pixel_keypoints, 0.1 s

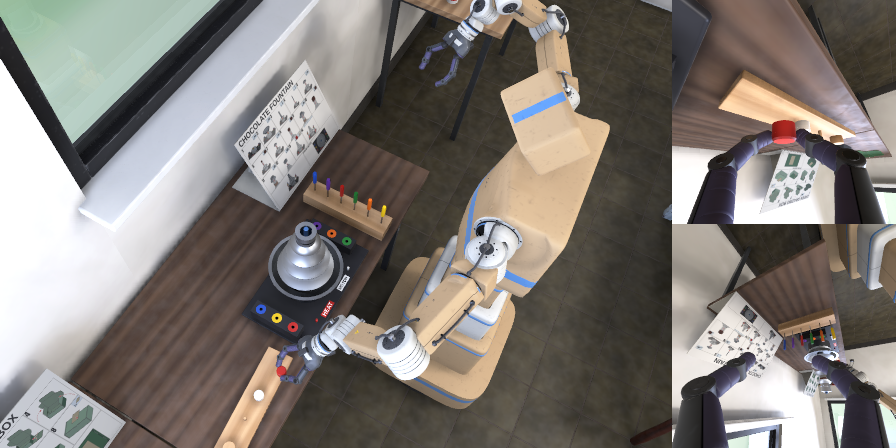R 294 -463 1754, -58 66 47, 52 75 -41, 65, tips 0 -41 146, 0 40 147. L -149 408 1584, -70 54 46, 34 82 -45, 23, tips 0 20 146, 0 -19 146. Base. Camera 1647, 5 -50 -87

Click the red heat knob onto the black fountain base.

R620228500584261501603291499t500500500i500500500 L493684505464713510462699506t500493498i500510496 B500500500
